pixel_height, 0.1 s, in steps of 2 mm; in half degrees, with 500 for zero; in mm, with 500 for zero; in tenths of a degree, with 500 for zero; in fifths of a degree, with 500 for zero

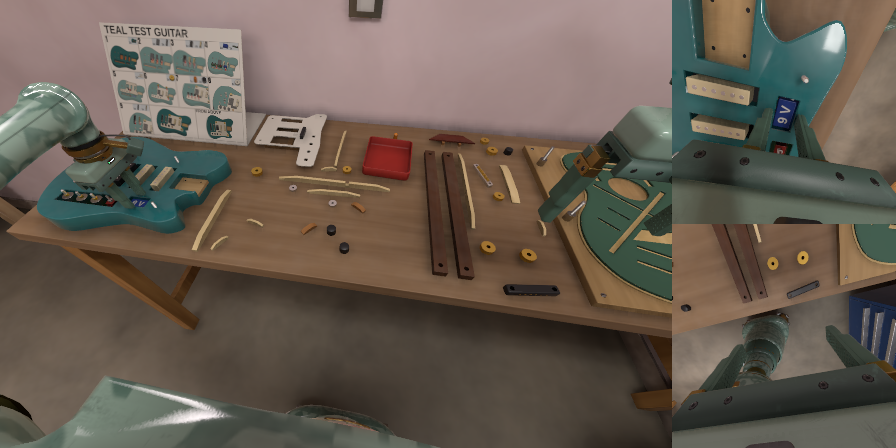R 317 240 198, 0 100 0, 98 0 -17, 110. L -470 441 425, 0 100 0, -15 0 -99, 32. Base. Head 10 52. Camera 1360, 0 79 62, 100 0 0

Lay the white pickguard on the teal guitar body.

R604216560 L128189470500498500500 B500500500 E500500
